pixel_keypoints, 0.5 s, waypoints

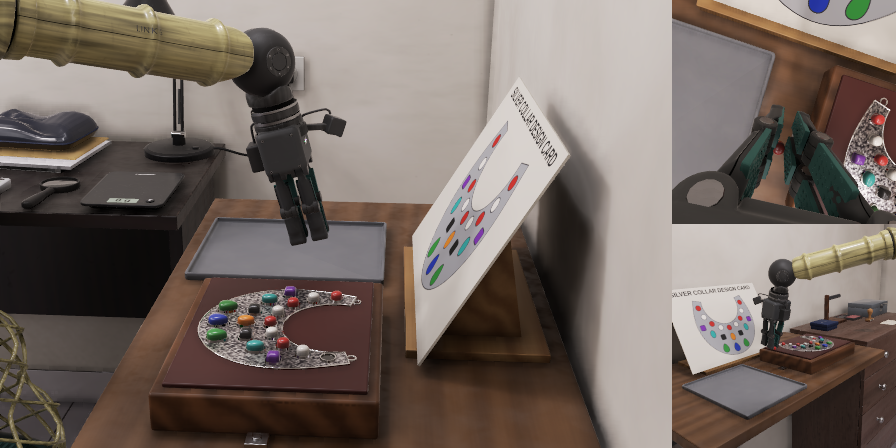R -39 3 1236, 25 91 33, -6 35 -93, 13. Base. Camera 1380, 1 -94 -35

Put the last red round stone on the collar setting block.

R467437346494571350492586350 B500500500
